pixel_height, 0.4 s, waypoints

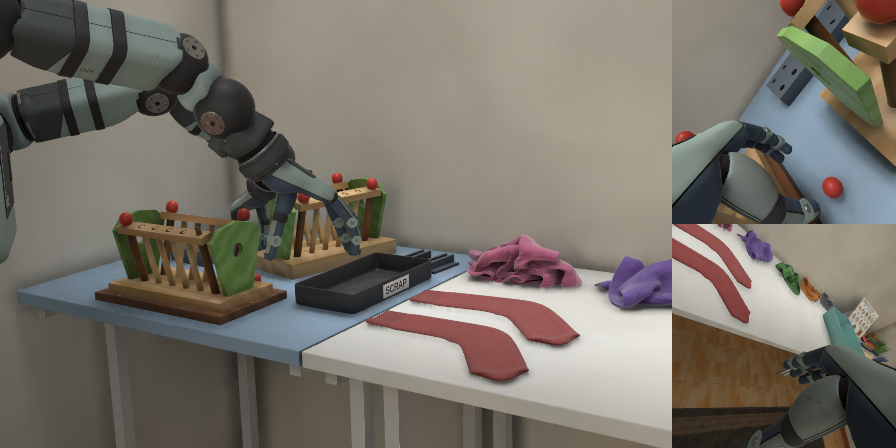R -42 279 1153, -1 100 0, 97 1 25, 81, tips 13 -10 103, 18 89 104, 3 90 105, -11 90 102. L -184 439 1903, 0 100 0, 73 0 -69, 52, tips 13 -7 104, 20 -71 106, 5 -72 105, -8 -34 55. Base. Camera 531, -1 21 98, 100 4 0

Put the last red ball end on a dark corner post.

R310248252500500500500 L254259052501501500501t500499500i500500500m500501500r500500500 B500500500
